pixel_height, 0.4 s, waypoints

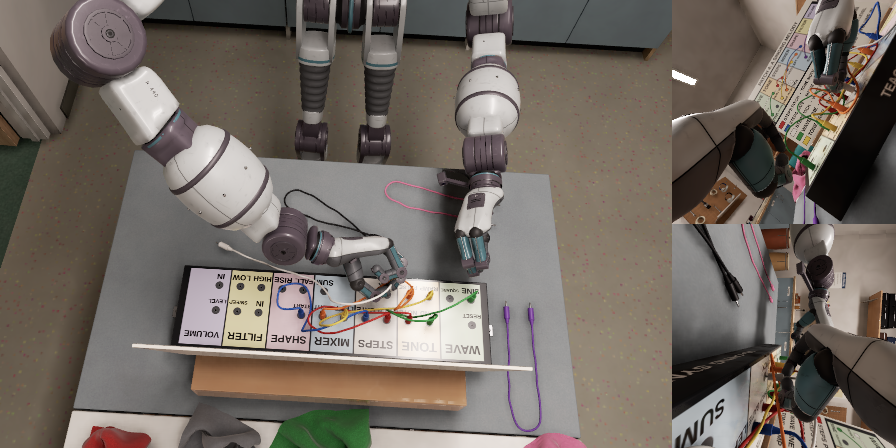R 143 1099 372, 55 52 -65, 81 -14 57, 0, tips 22 46 133, 28 67 134, 9 54 82. L 313 1073 404, 21 56 -80, 44 68 59, 0, tips 24 -46 133, 27 -71 135, 9 -54 93. Base. Camera 1194, 2 90 43, 100 -3 0

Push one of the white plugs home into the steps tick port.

R391295081t505522487i504481488m500501497 L479273122t499500501i500500500m500500500 B500500500
